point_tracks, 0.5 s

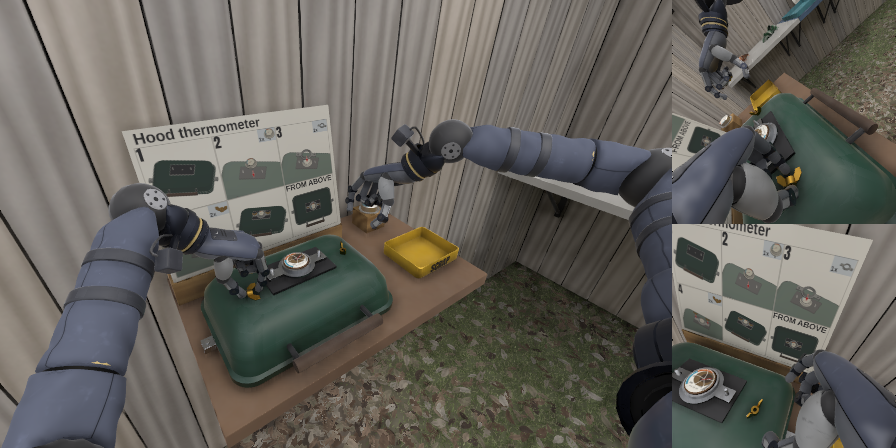R 53 -18 663, -39 89 25, -57 -44 69, 44, tips 15 7 119, 15 87 120, 6 44 74, -10 40 66, -22 39 60. L -154 116 572, 6 82 57, -88 31 -35, 7, tips 15 -32 124, 15 -63 126, 7 -44 66, -10 -41 59, -22 -41 53. Camera 486, 2 -85 -53
0: (385.0, 160.3, 0.633)
1: (370.4, 221.1, 0.642)
2: (351.2, 208.1, 0.685)
3: (0.015, 0.007, 0.119)
4: (0.015, 0.087, 0.120)
5: (0.006, 0.044, 0.074)
6: (-0.010, 0.040, 0.066)
7: (-0.022, 0.039, 0.060)
10: (232.6, 233.9, 0.504)
11: (241.6, 290.6, 0.567)
12: (256.1, 284.9, 0.577)
13: (0.015, -0.032, 0.124)
14: (0.015, -0.063, 0.126)
15: (0.007, -0.044, 0.066)
16: (-0.010, -0.041, 0.059)
17: (-0.022, -0.041, 0.053)

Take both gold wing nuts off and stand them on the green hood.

0: (384.7, 160.3, 0.634)
1: (370.1, 221.1, 0.642)
2: (350.9, 208.1, 0.686)
7: (-0.021, 0.039, 0.060)
10: (231.7, 230.9, 0.500)
11: (237.0, 289.8, 0.561)
12: (259.4, 281.1, 0.575)
13: (0.015, -0.016, 0.125)
14: (0.015, -0.069, 0.126)
15: (0.007, -0.043, 0.073)
16: (-0.010, -0.041, 0.064)
17: (-0.022, -0.040, 0.057)
